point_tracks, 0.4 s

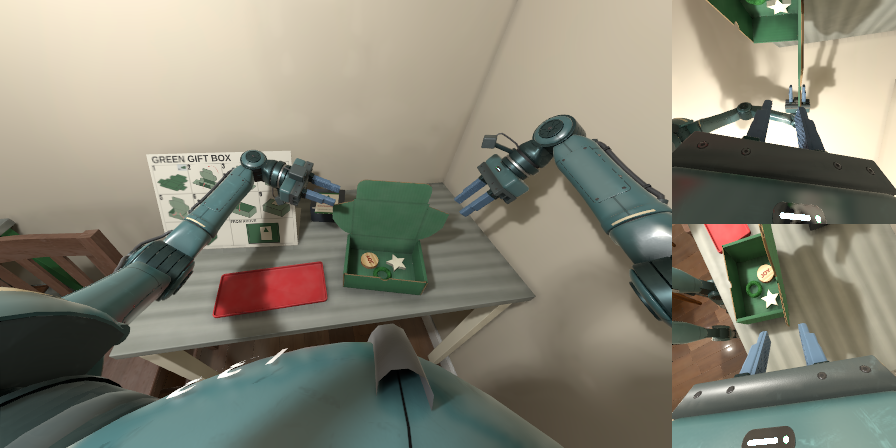R 321 -49 564, -50 57 65, 12 -70 71, 40. L -8 -74 569, 94 34 4, 28 -83 48, 33. Base. Head 12 45. Camera 1366, 0 -71 -71
0: (510.7, 169.0, 0.486)
1: (466.1, 211.6, 0.543)
2: (459.2, 196.4, 0.585)
10: (287.2, 177.3, 0.564)
11: (334.9, 185.9, 0.582)
12: (328.8, 202.0, 0.556)
base: (0.000, 0.000, 0.000)
head: (0.209, 0.787)

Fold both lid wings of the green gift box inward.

10: (289.8, 180.5, 0.580)
11: (337.2, 180.1, 0.589)
12: (334.0, 193.5, 0.554)
head: (0.211, 0.787)
